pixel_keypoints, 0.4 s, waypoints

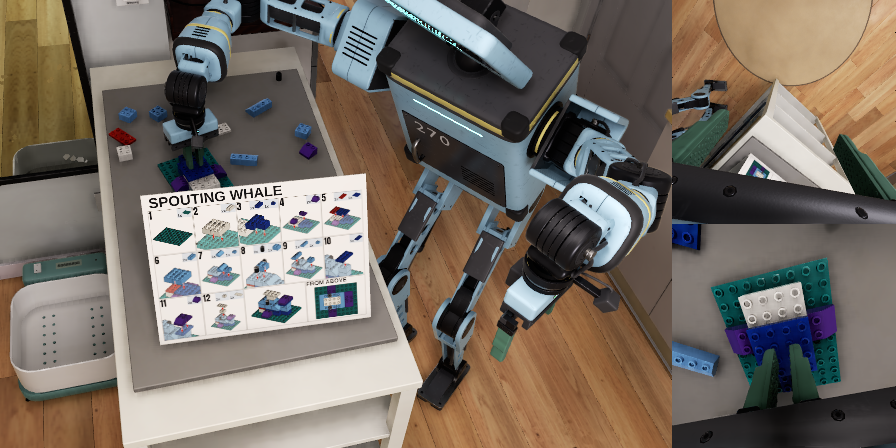R -324 -144 1755, -6 66 75, -85 36 -38, 14. L 274 152 1120, -6 67 74, -70 50 -51, 110. Base. Camera 1296, 6 -67 -74

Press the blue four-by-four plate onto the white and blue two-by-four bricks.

R354350504362407502355411505 L706579500 B500500500
